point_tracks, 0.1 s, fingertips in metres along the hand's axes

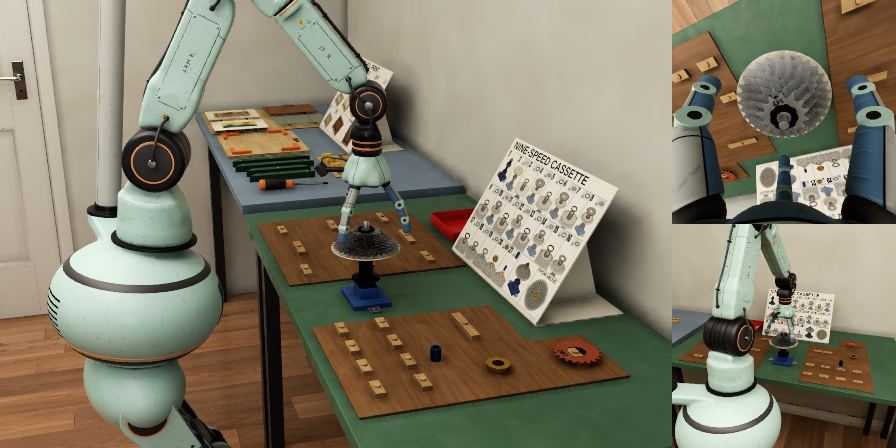R 59 3 1671, -1 94 33, 56 -27 78, 142, tips 0 -82 147, 71 41 147, -71 41 147. Base. Camera 718, -1 -94 -33
0: (365.6, 166.7, 1.631)
1: (341.9, 235.8, 1.608)
2: (385.2, 213.7, 1.735)
3 thumb: (0.000, -0.082, 0.147)
4 index: (0.071, 0.041, 0.147)
5 middle: (-0.071, 0.041, 0.147)
base: (0.000, 0.000, 0.000)

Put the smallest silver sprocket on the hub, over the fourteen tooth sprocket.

0: (365.3, 157.7, 1.626)
1: (342.2, 226.9, 1.604)
2: (385.2, 205.1, 1.729)
3 thumb: (0.000, -0.075, 0.147)
4 index: (0.065, 0.037, 0.147)
5 middle: (-0.065, 0.037, 0.147)
